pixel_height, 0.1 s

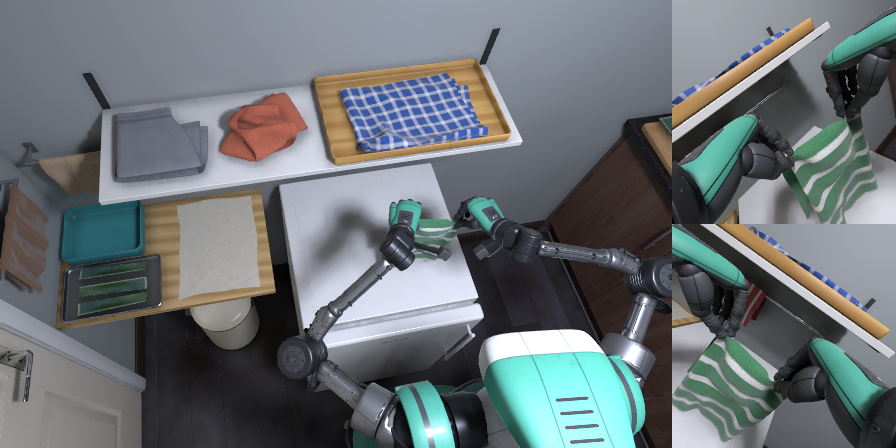R 369 1067 592, -25 92 30, -33 -37 87, 0, tips 15 38 126, 21 50 125, 4 48 126, -13 47 121, -28 49 110. L 241 1063 582, 19 92 34, -17 38 -91, 0, tips 16 -39 125, 21 -53 126, 4 -52 125, -12 -47 121, -28 -49 109. Base. Camera 1360, 4 88 47, 100 -4 0

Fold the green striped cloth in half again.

R463212321507499500501t501515495i499495498m500495497r500500500l500500500 L415214323507498500500t501486495i499509497m501502499r500500500l500499500 B500500500
